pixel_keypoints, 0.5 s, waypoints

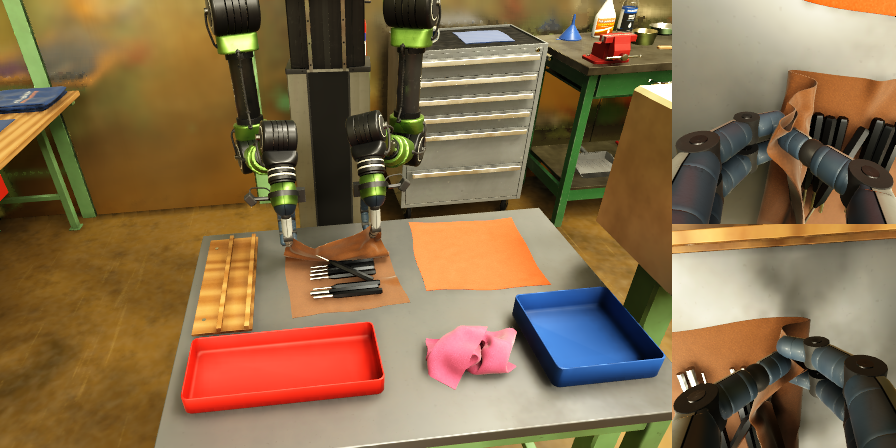R -107 39 1129, 4 84 54, -13 -53 84, 0, tips 0 -4 141, 12 4 143, -12 6 144. L 84 19 1147, 4 84 54, 13 53 -84, 0, tips 0 4 142, 12 -7 145, -12 -7 145. Base. Camera 1560, -4 -84 -54

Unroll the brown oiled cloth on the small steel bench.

R445459534450530532450522532t500514492i500489494m500485493 L531448533532516531530509531t500484491i500515493m500515493 B500500500
